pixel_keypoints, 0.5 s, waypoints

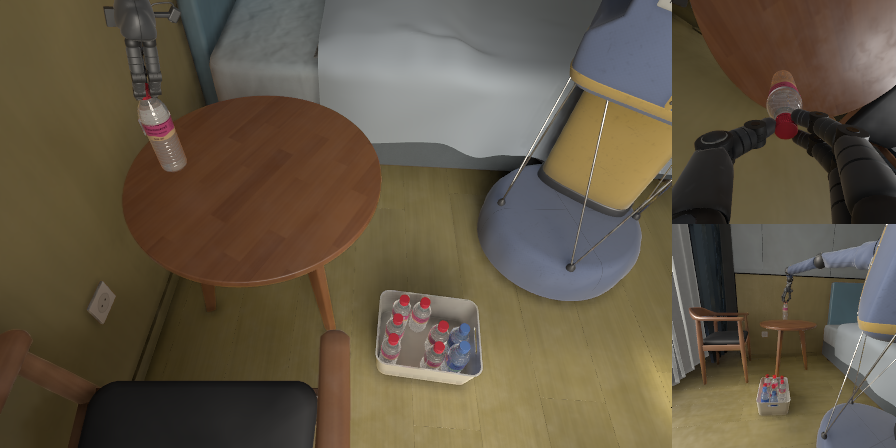R -405 -293 877, -19 70 68, 47 68 -56, 19, tips 0 -21 176, 15 18 178, -15 22 178. Camera 1363, 1 -61 -79

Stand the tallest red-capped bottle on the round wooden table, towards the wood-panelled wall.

R301210508308292502310300512t500521491i500486494m500482493
